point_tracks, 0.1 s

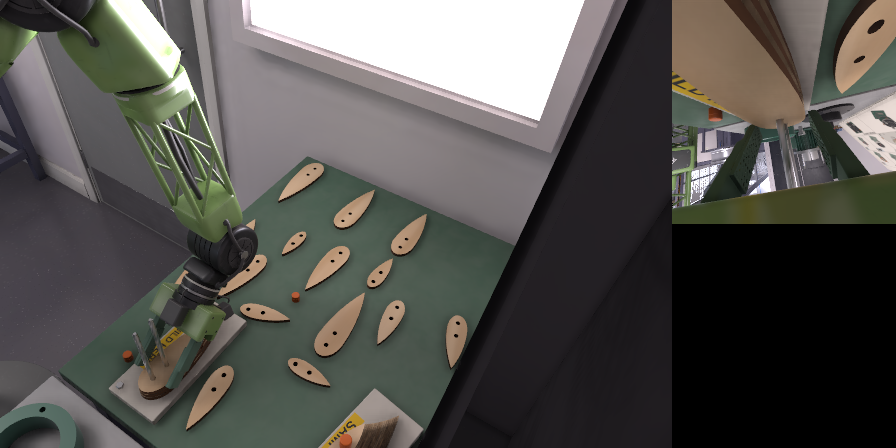R -297 247 851, -45 89 -3, 84 41 -36, 61. Camera 827, 4 -71 -70
0: (188.7, 306.9, 0.854)
1: (138.4, 359.8, 0.865)
2: (173.6, 385.0, 0.836)

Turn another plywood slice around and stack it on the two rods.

0: (192.2, 299.9, 0.855)
1: (140.5, 351.8, 0.868)
2: (178.7, 378.9, 0.836)
